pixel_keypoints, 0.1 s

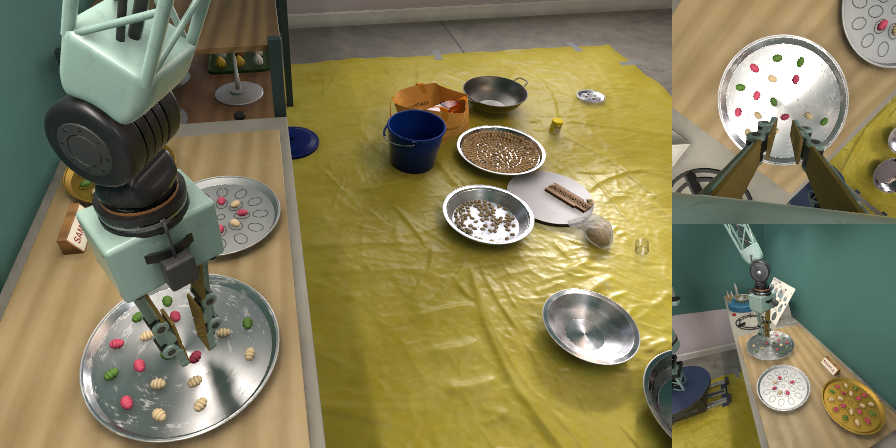R -196 156 684, 0 73 69, 76 -44 47, 28. Camera 658, 0 -73 -68

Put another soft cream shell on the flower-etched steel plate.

R333614483337713483369684484
